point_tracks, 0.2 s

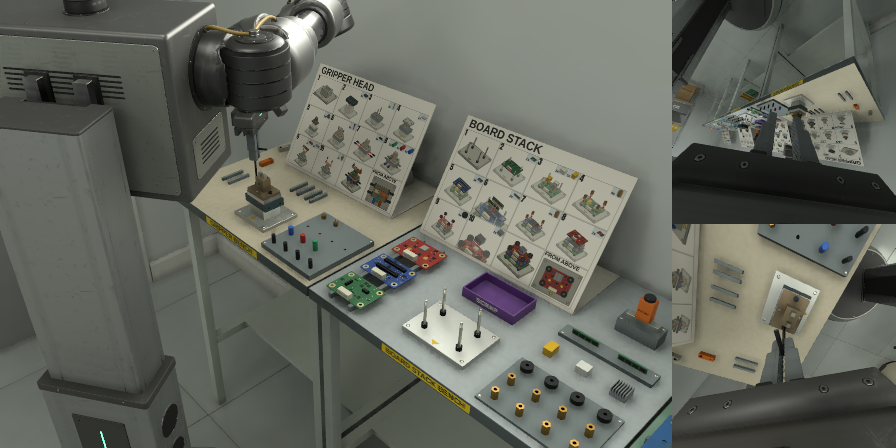R -200 -171 1646, 2 84 54, -23 53 -82, 4. L -588 -220 1581, 70 68 23, 24 -53 82, 22. Base. Camera 1774, -1 -84 -54
0: (249.3, 107.6, 1.581)
1: (255.1, 151.1, 1.656)
2: (251.8, 155.5, 1.636)
10: (44.2, 92.7, 1.553)
11: (89.6, 126.0, 1.598)
12: (80.0, 133.3, 1.564)
base: (0.000, 0.000, 0.000)

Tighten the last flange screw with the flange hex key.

0: (248.9, 107.3, 1.580)
1: (252.5, 151.3, 1.653)
2: (253.8, 154.9, 1.637)
10: (44.1, 92.7, 1.553)
11: (89.5, 126.0, 1.598)
12: (79.9, 133.3, 1.564)
